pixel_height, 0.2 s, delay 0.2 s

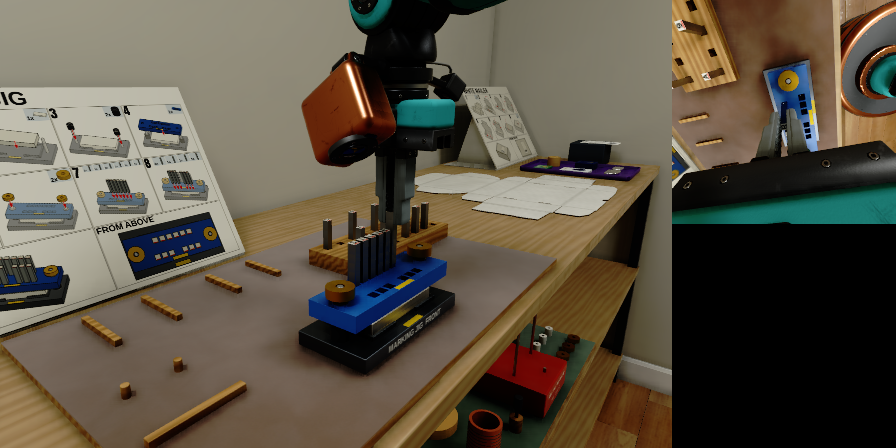R 64 131 495, 0 100 0, 77 0 -64, 9. Camera 258, 0 28 96, 100 1 0

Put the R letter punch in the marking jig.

R393222115500500500491
